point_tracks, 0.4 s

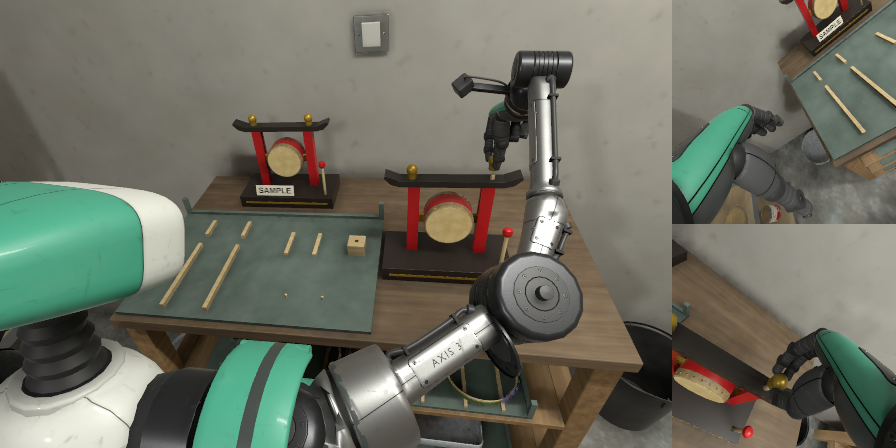R 302 -124 767, 8 80 60, 15 -60 78, 15, tips 15 30 124, 24 60 125, 6 59 125, -10 42 56, -22 42 51. L -519 22 710, 9 79 61, -15 61 -78, 96, tips 15 12 123, 21 -106 124, 4 -106 125, -12 -107 122, -28 -104 102. Base. Camera 1436, -9 -79 -61
0: (505.7, 94.9, 0.695)
1: (495.9, 161.9, 0.754)
2: (493.0, 153.2, 0.781)
3: (0.015, 0.030, 0.124)
4: (0.024, 0.060, 0.125)
5: (0.006, 0.059, 0.125)
6: (-0.010, 0.042, 0.056)
7: (-0.022, 0.042, 0.051)
10: (-1.5, 176.5, 0.638)
11: (13.4, 257.9, 0.665)
12: (61.2, 215.6, 0.755)
13: (0.015, 0.012, 0.123)
14: (0.021, -0.106, 0.124)
15: (0.004, -0.106, 0.125)
16: (-0.012, -0.107, 0.122)
17: (-0.028, -0.104, 0.102)
base: (0.000, 0.000, 0.000)

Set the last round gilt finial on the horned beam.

0: (505.4, 96.8, 0.696)
1: (495.3, 161.6, 0.760)
2: (493.7, 156.3, 0.776)
3: (0.016, 0.042, 0.120)
4: (0.023, 0.053, 0.123)
5: (0.006, 0.053, 0.123)
6: (-0.011, 0.042, 0.057)
7: (-0.021, 0.041, 0.051)
10: (-1.7, 176.5, 0.637)
11: (13.2, 257.9, 0.665)
12: (61.1, 215.6, 0.755)
